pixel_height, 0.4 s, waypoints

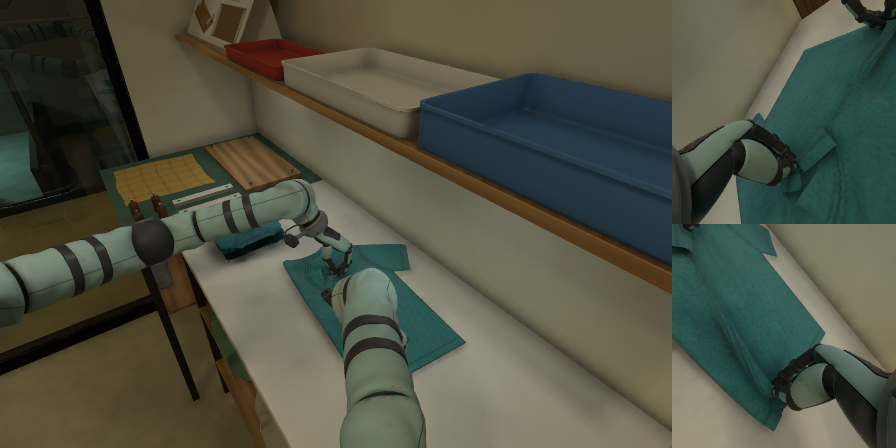R 67 588 404, -24 96 -17, 83 29 48, 0, tips 13 38 102, 18 46 105, 1 42 104. L -8 588 656, -7 100 -5, -100 -7 -3, 0, tips 15 -38 103, 18 -48 105, 3 -41 102. Base. Camera 609, -1 57 82, 100 1 0

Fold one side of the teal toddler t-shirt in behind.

R382365020513500482501t501506498i500493497m502500500 L337270021505500492500t499495498i499508497m500497501
